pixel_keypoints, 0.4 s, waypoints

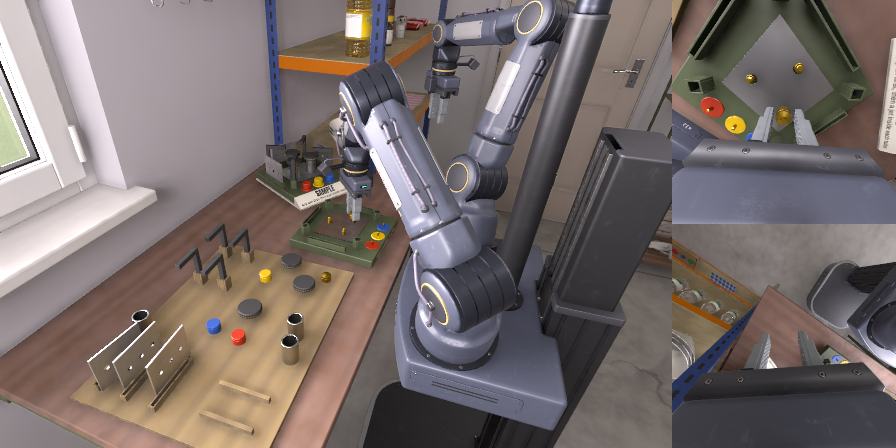R 295 -315 1178, -2 84 54, 29 52 -80, 40. L 47 -31 1089, -2 84 54, -32 -52 79, 29. Base. Camera 1482, 2 -84 -54

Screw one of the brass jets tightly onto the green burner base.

L518421501508479489526484512 B500500500
